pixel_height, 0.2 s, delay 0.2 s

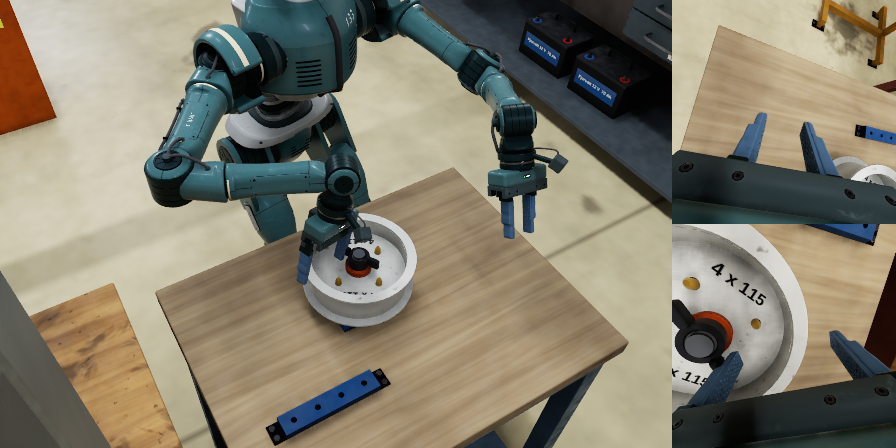R -26 994 783, -19 96 -22, -61 -29 -74, 106. L 355 933 823, 10 83 -55, -85 -22 -48, 42. Base. Camera 1137, 0 75 67, 100 0 0

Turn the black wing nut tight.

R343249138506500495501 L518228204 B500500500
